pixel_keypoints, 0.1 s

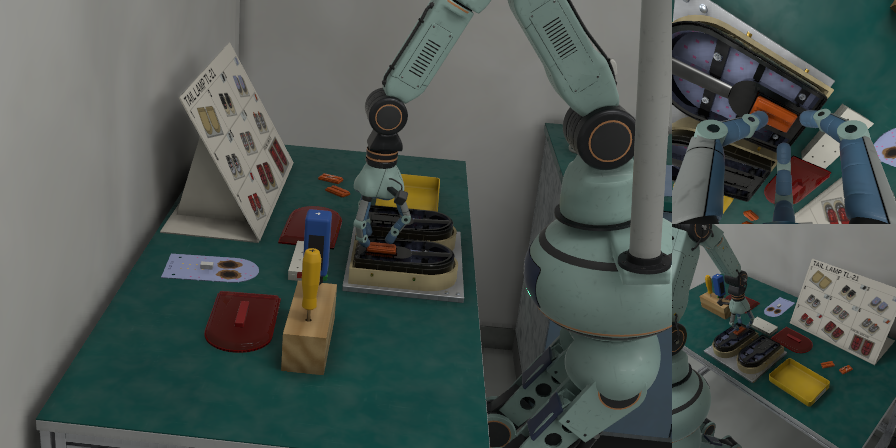R 75 22 1896, -7 91 40, -99 -11 7, 43, tips 0 -29 146, 26 15 147, -25 14 147. Base. Camera 871, 6 -91 -40

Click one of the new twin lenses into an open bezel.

R537430500546518501517513500t500500500i500500500m500500500 B500500500
